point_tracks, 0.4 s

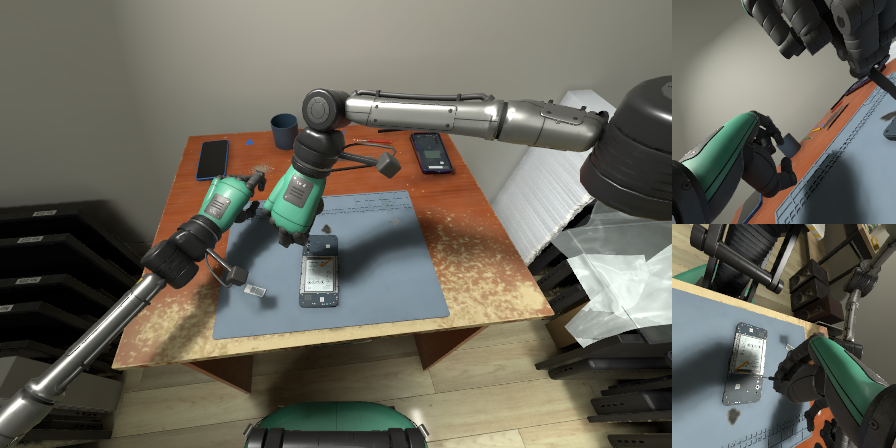R -60 17 503, -8 39 92, -47 80 -38, 0, tips 15 36 125, 21 47 122, 4 52 123, -9 33 67, -19 34 62. L -161 -62 594, 24 -21 95, -37 88 29, 11, tips 17 -29 106, 18 -65 108, 7 -44 74, -10 -40 66, -21 -39 60. Base. Head 0 44. Camera 1259, 0 -60 -80
0: (299.9, 201.7, 0.393)
1: (304.7, 228.0, 0.507)
2: (299.1, 237.0, 0.499)
3: (0.015, 0.036, 0.125)
4: (0.021, 0.047, 0.122)
5: (0.004, 0.052, 0.123)
6: (-0.009, 0.033, 0.067)
7: (-0.019, 0.034, 0.062)
10: (224.4, 201.3, 0.480)
11: (257.2, 200.4, 0.598)
12: (261.4, 187.2, 0.589)
13: (0.017, -0.029, 0.106)
14: (0.018, -0.065, 0.108)
15: (0.007, -0.044, 0.074)
16: (-0.010, -0.040, 0.066)
17: (-0.021, -0.039, 0.060)
base: (0.000, 0.000, 0.000)
head: (0.003, 0.766)

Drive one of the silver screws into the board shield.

0: (292.8, 203.3, 0.392)
1: (305.3, 229.3, 0.506)
2: (297.2, 236.8, 0.501)
3: (0.015, 0.041, 0.123)
4: (0.021, 0.046, 0.121)
5: (0.004, 0.050, 0.122)
6: (-0.009, 0.032, 0.068)
7: (-0.019, 0.033, 0.063)
10: (224.4, 201.4, 0.480)
11: (257.1, 200.7, 0.598)
12: (261.4, 187.3, 0.590)
13: (0.017, -0.028, 0.106)
head: (0.004, 0.766)
